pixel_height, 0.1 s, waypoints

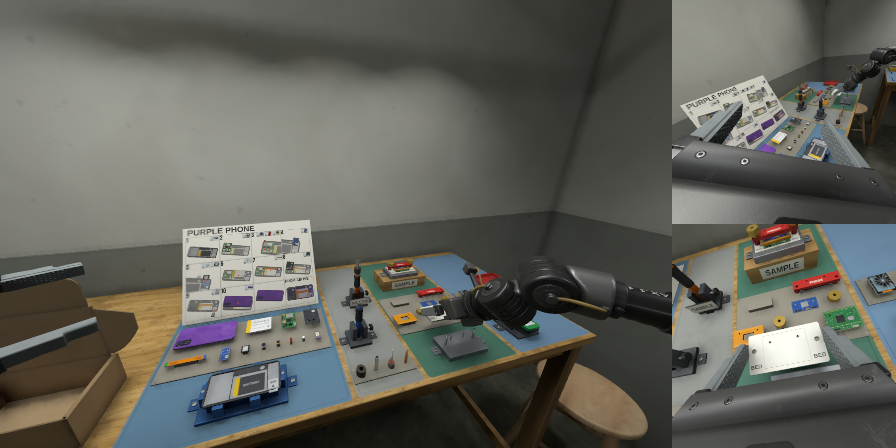R 304 428 534, -19 66 72, 97 0 25, 103. L -373 201 276, 64 7 76, 70 36 -62, 110. Base. Camera 510, 0 31 95, 100 0 0

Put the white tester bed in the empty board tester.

R452315080500500500490 L078296310500500500500 B500500501
